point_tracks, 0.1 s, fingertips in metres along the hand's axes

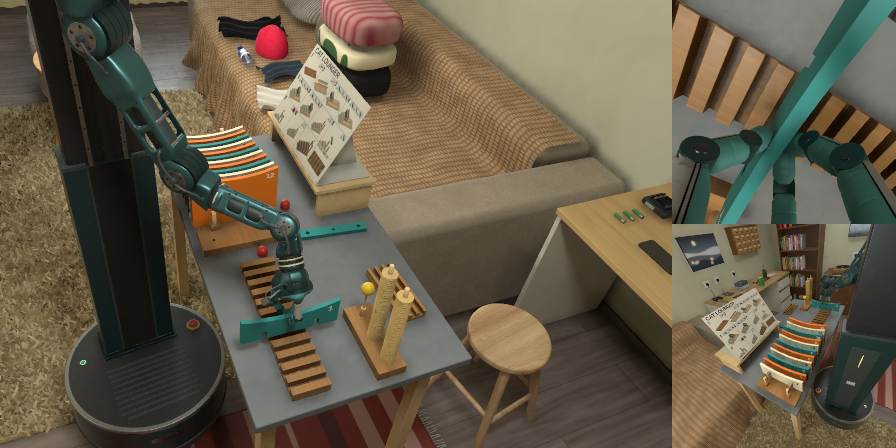R -116 224 1471, -11 74 66, -39 -64 66, 5, tips 0 -19 153, 6 3 151, -6 4 148. Base. Camera 2014, 11 -74 -66
0: (291.5, 279.8, 1.392)
1: (290.5, 316.1, 1.463)
2: (287.1, 308.6, 1.479)
3 thumb: (0.000, -0.019, 0.153)
4 index: (0.006, 0.003, 0.151)
5 middle: (-0.006, 0.004, 0.148)
base: (0.000, 0.000, 0.000)

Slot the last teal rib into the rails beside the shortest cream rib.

0: (292.0, 270.5, 1.377)
1: (291.0, 308.0, 1.447)
2: (287.5, 299.9, 1.466)
3 thumb: (0.000, 0.006, 0.140)
4 index: (-0.017, -0.011, 0.132)
5 middle: (0.009, -0.005, 0.136)
